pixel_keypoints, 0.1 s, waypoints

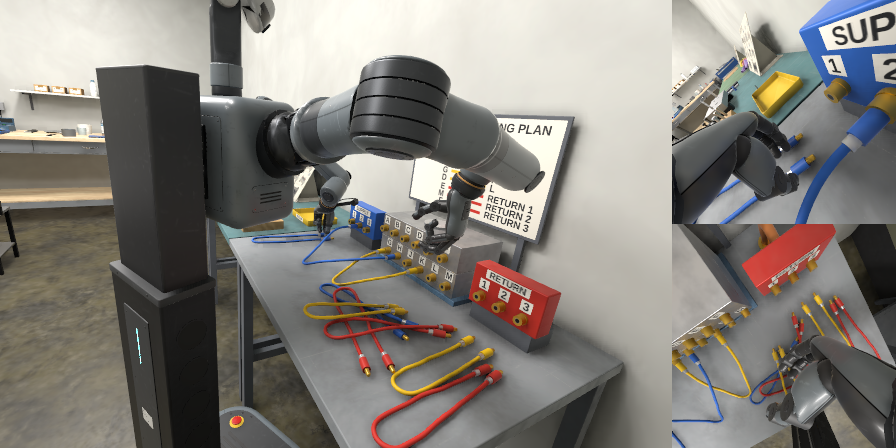R 199 12 753, -66 24 71, 28 96 -6, 48, tips 17 14 123, 26 79 124, 6 79 125, -13 40 67. L -44 31 1286, -10 94 34, 30 35 -89, 32, tips 17 -23 123, 26 -72 125, 6 -72 124, -13 -40 66. Base. Camera 1279, 8 -95 -30

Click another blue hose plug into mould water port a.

R635486500582488499590526500t500500500i500500500r500500500 L490473504490519508487513500t500498501i499505500m500504501r500499501 B500500499
